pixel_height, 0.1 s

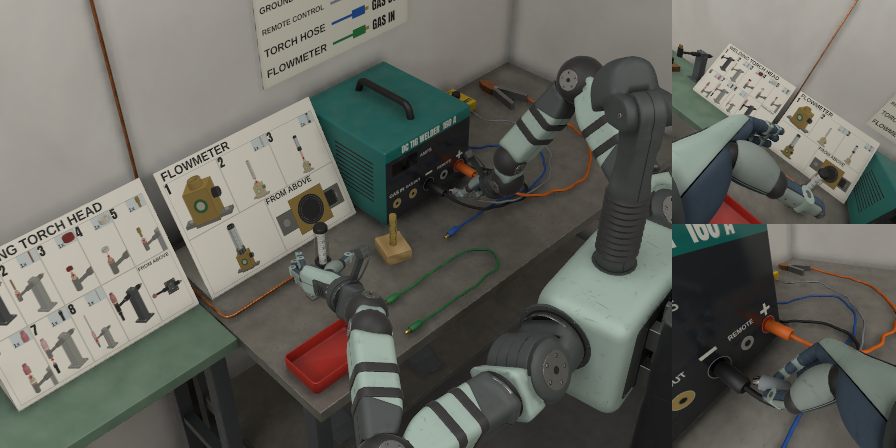R 225 1254 1578, -70 66 27, 55 26 79, 7, tips 13 25 105, 13 50 106, 5 38 53, -8 37 47. L -76 1026 1128, 15 23 96, 98 -13 -12, 81, tips 13 10 103, 18 -89 104, 3 -89 105, -11 -90 102. Base. Camera 1322, -4 65 76, 100 6 0

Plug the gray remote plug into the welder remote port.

R462188065496517500493t501512497i502488496m500500500r500500500 L324255296500500500500
